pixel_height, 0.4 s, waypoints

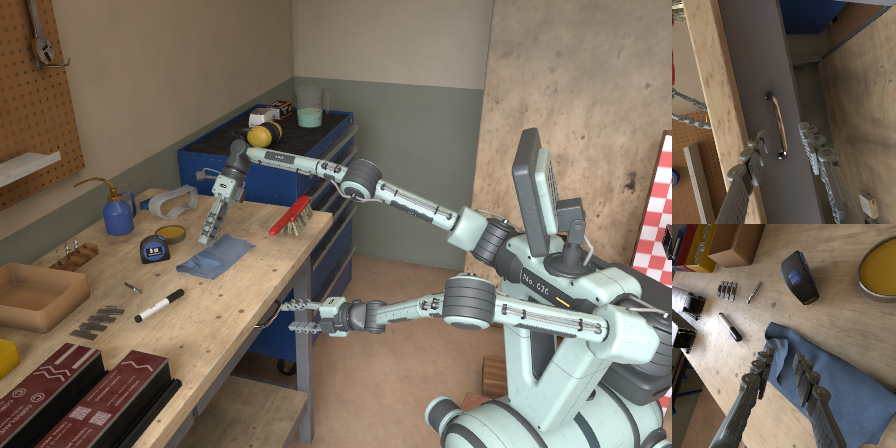R -333 710 1358, -36 77 -53, 10 59 80, 30. L -108 862 1225, -81 33 49, 32 94 -10, 45. Camera 926, 0 44 90, 100 0 0

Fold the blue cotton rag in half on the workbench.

R203246193493497502500 L292315064
